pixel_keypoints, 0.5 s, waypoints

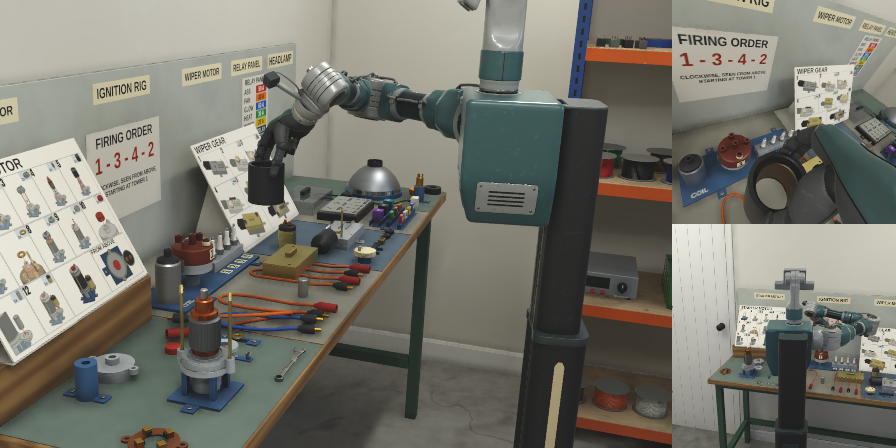R -143 -122 1659, -36 92 14, -37 -28 88, 68, tips 15 2 125, 23 86 125, 5 85 125, -10 43 55, -22 42 51. Base. Camera 656, 4 -96 -28

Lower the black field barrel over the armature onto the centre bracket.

R451328500436415504426404497t504539495i499481498m500481496r500499500l500500500 B500519500
